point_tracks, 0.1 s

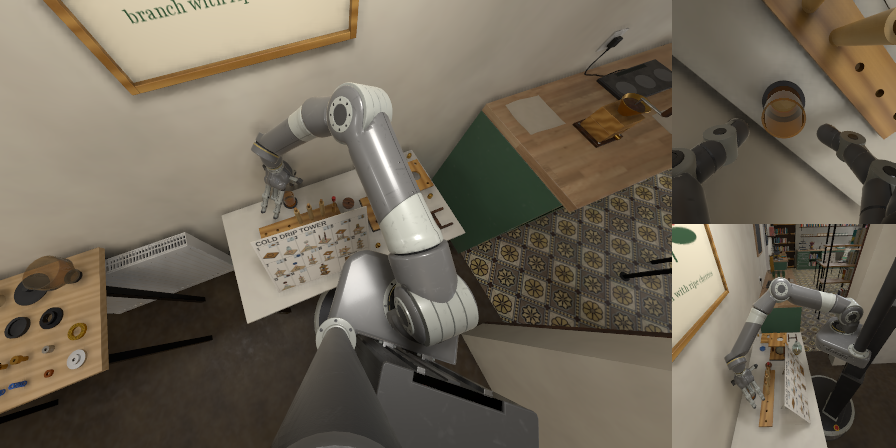R -218 -143 987, 1 37 93, -45 83 -33, 68, tips 0 -47 176, 30 125 157, 0 44 178, -30 125 157. Base. Head 17 69. Camera 995, 0 -36 -93
0: (278.5, 174.7, 0.875)
1: (290.3, 182.6, 1.001)
2: (279.7, 198.3, 0.972)
3: (0.000, -0.047, 0.176)
4: (0.030, 0.125, 0.157)
5: (0.000, 0.044, 0.178)
6: (-0.030, 0.125, 0.157)
base: (0.000, 0.000, 0.000)
head: (0.291, 1.199)

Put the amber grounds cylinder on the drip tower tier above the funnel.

0: (278.6, 175.9, 0.880)
1: (290.1, 183.3, 1.006)
2: (279.7, 199.1, 0.978)
6: (-0.030, 0.124, 0.157)
head: (0.288, 1.198)
